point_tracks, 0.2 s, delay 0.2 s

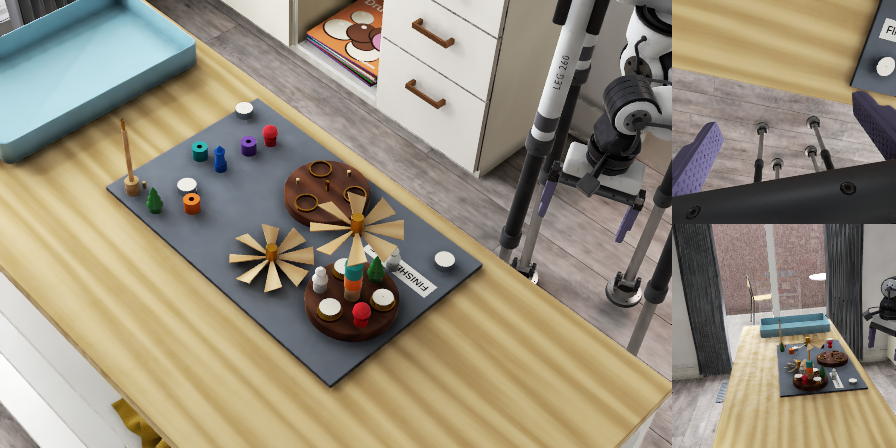R 374 -6 1596, -14 70 70, -94 -32 14, 110. Base. Camera 1400, 3 -67 -74
0: (606.3, 160.3, 1.512)
1: (623.1, 233.2, 1.586)
2: (540.0, 205.6, 1.605)
base: (0.000, 0.000, 0.000)

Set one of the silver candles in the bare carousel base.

0: (606.2, 159.9, 1.512)
1: (623.1, 232.8, 1.586)
2: (540.0, 205.2, 1.605)
base: (-0.033, -0.073, 0.000)
